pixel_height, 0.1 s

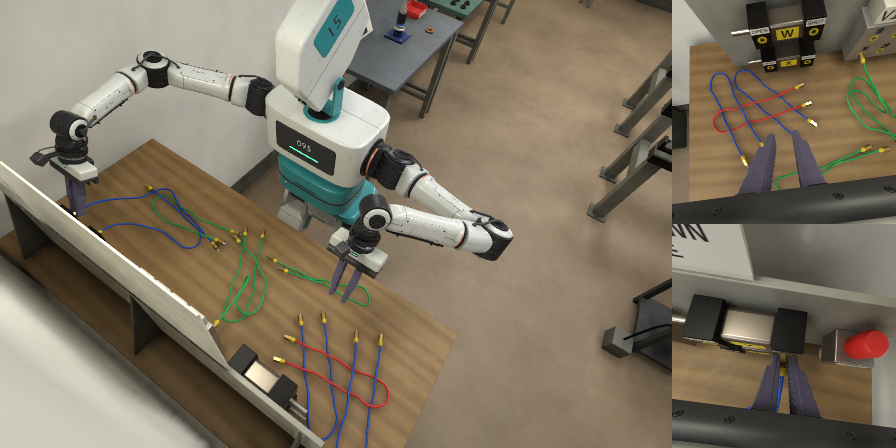R -653 907 633, -22 92 -32, -83 -1 56, 13. L 88 854 384, -20 93 -30, -83 0 56, 26. Base. Camera 1095, 8 82 57, 100 -9 0

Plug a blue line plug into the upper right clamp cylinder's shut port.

R077209188499500500487 L339292240
